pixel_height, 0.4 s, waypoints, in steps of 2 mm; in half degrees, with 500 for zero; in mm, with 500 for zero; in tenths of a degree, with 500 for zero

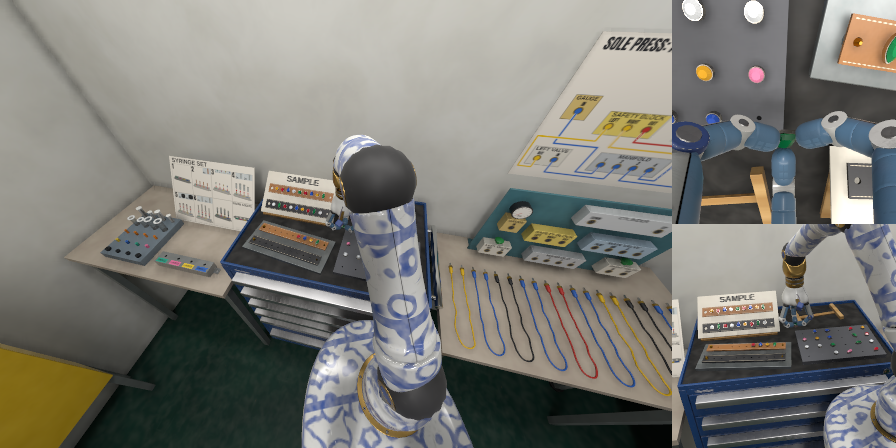R 28 587 519, 0 100 0, -74 0 67, 12, tips 0 -12 133, 16 9 133, -10 6 133. Base. Camera 1605, 0 74 67, 100 0 0

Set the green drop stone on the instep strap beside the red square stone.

R311225516500548501488t500504498i496497497m503498498 B500500500
